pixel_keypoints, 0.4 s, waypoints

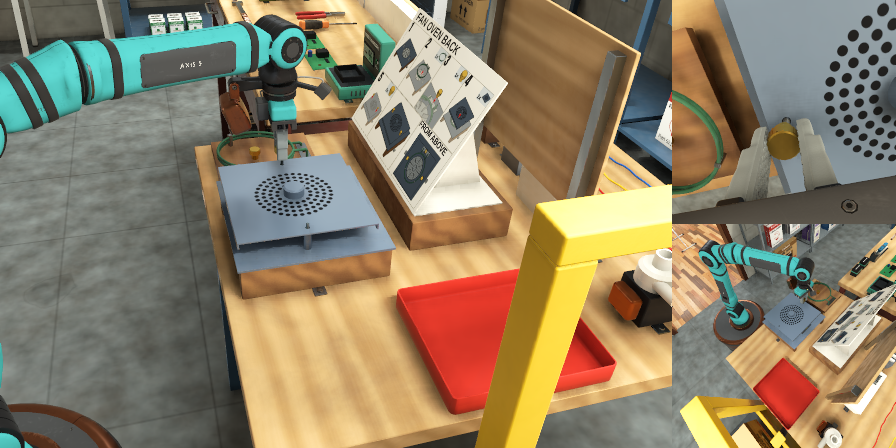R -111 -149 1310, -3 81 59, 22 58 -78, 23. Camera 1649, 3 -81 -59

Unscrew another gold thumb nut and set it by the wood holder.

R419266520429342516423349532
